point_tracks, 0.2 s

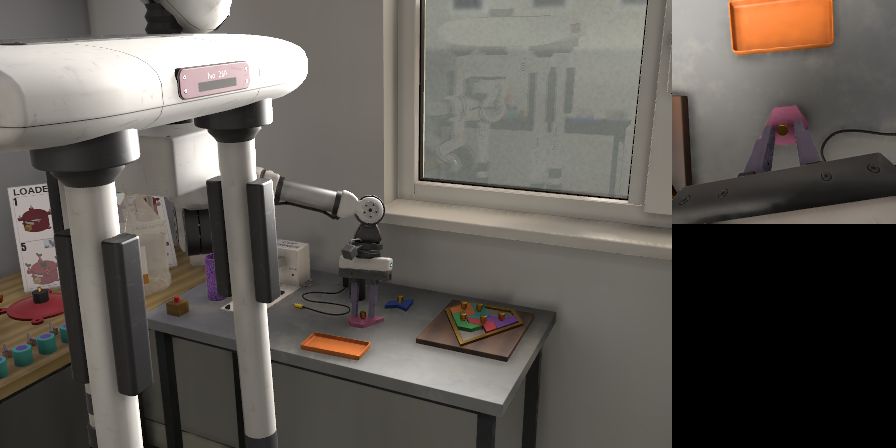R 60 193 1526, -6 100 0, -96 -6 27, 27. Base. Camera 651, -2 -96 -29
0: (365.4, 256.0, 1.526)
1: (372.5, 311.3, 1.520)
2: (351.9, 309.3, 1.533)
base: (0.000, 0.000, 0.000)

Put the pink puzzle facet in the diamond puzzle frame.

0: (365.3, 256.0, 1.526)
1: (366.5, 310.7, 1.524)
2: (357.7, 309.9, 1.529)
